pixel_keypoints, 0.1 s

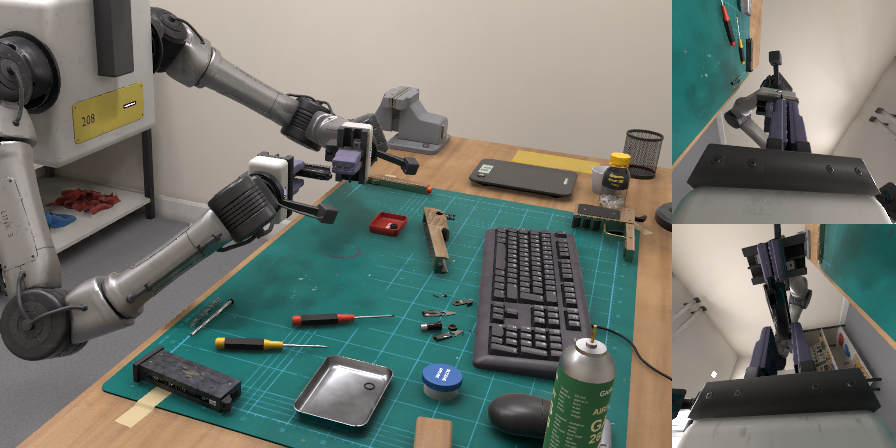R -73 -81 1235, 34 -34 87, -5 92 38, 20. L 14 -97 1279, -23 36 -90, 5 -92 -38, 1. Base. Camera 554, 5 -92 -38

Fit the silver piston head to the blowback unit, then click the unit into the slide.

R422458500454411502454436499 L519385492505404490504427492 B500500500
